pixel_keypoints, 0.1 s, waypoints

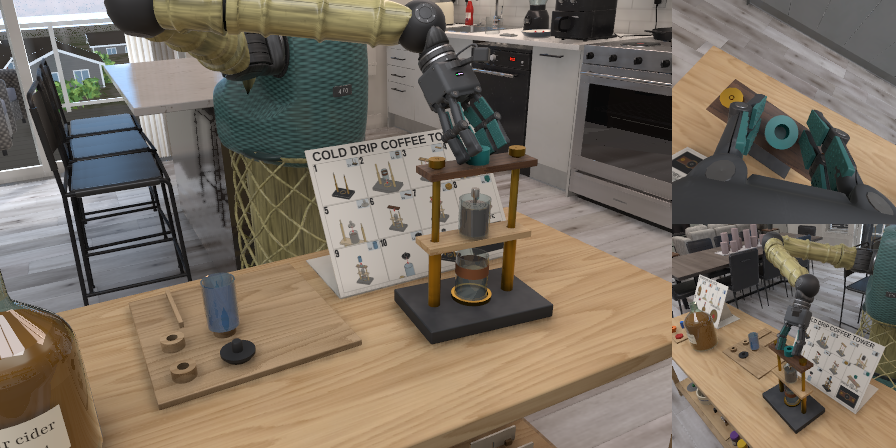R 237 -130 947, 41 90 -16, -79 26 -55, 56. Camera 571, -5 -92 -38

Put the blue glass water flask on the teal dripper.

R607278502654366501624378501
